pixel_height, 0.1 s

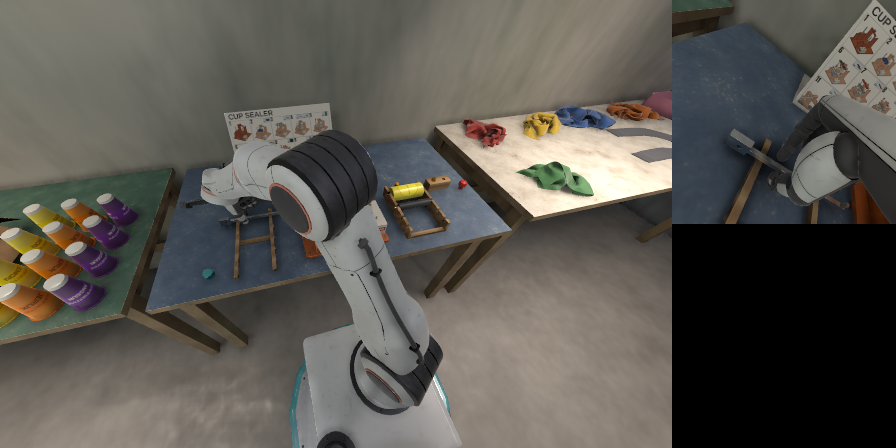R -341 626 562, 0 100 2, -25 -2 97, 7, tips 21 45 177, 22 86 178, 9 62 105, -14 57 94, -31 55 85. Base. Head -15 50. Camera 658, 0 77 64, 100 0 0

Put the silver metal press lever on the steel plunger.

R244216026500500500497t500501500i500500501m500500501r499500500l501500500 B500500500 E500500
